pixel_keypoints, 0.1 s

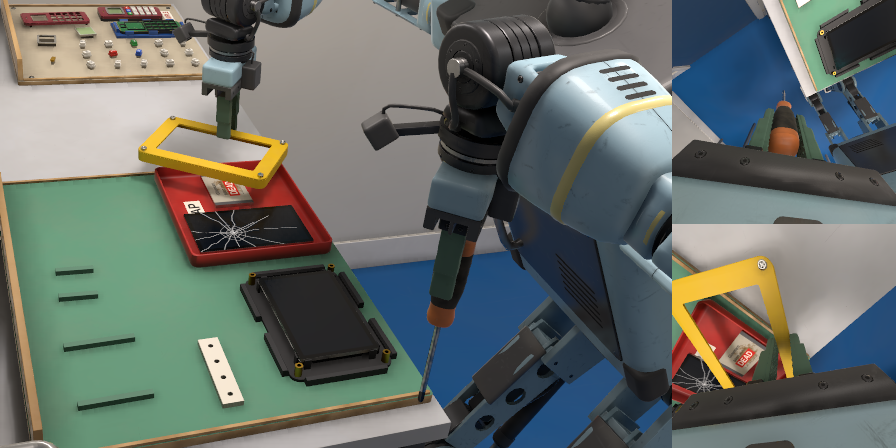R -170 -151 1431, -11 84 54, 25 -50 83, 18. L 103 46 842, -12 84 52, 33 -46 82, 29. Base. Camera 708, 13 -85 -52

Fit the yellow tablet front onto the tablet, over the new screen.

R410270470404384476409376465 L636401500613564486608580514 B500500500
